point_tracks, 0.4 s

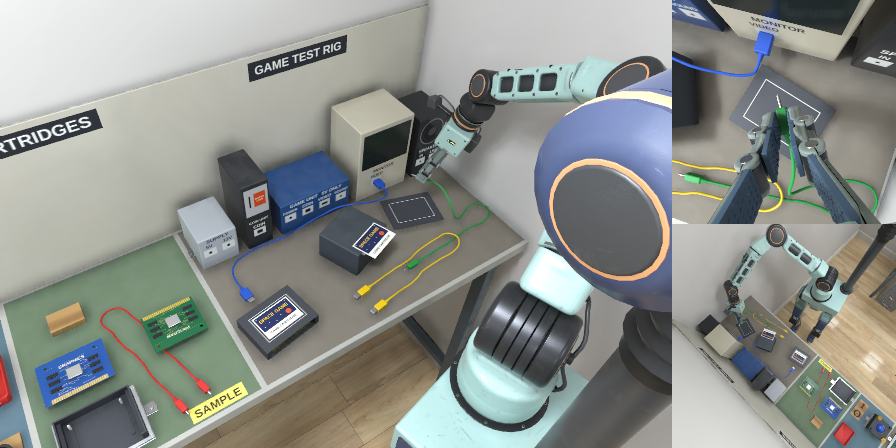R 215 -124 1264, -34 53 78, 44 -64 63, 11. Base. Camera 965, 3 -68 -73
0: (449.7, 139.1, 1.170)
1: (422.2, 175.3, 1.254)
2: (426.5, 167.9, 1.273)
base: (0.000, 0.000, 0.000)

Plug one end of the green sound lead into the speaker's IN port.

0: (453.6, 131.6, 1.210)
1: (430.2, 161.3, 1.310)
2: (436.0, 158.2, 1.319)
